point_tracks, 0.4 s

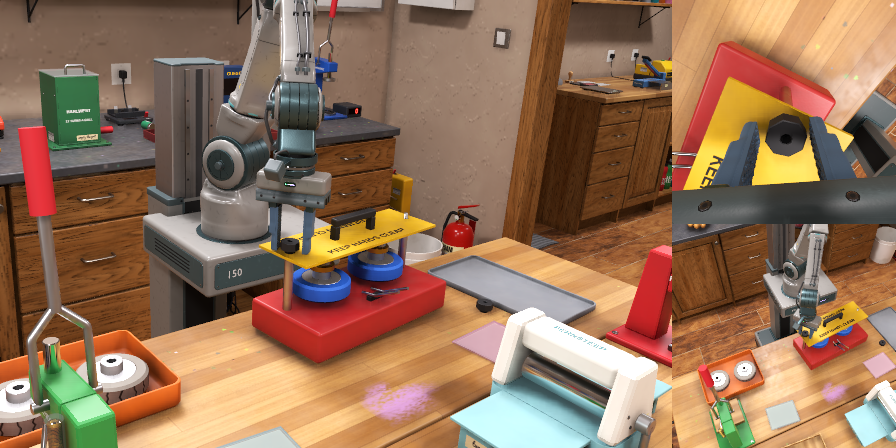R -73 32 1162, -7 94 33, -97 -13 18, 41. Base. Camera 599, 7 -94 -33
0: (293.7, 171.4, 1.123)
1: (308.2, 245.3, 1.157)
2: (272.3, 240.3, 1.168)
base: (0.000, 0.000, 0.000)

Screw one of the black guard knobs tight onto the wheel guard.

0: (293.4, 171.7, 1.123)
1: (305.4, 239.9, 1.180)
2: (274.6, 246.3, 1.144)
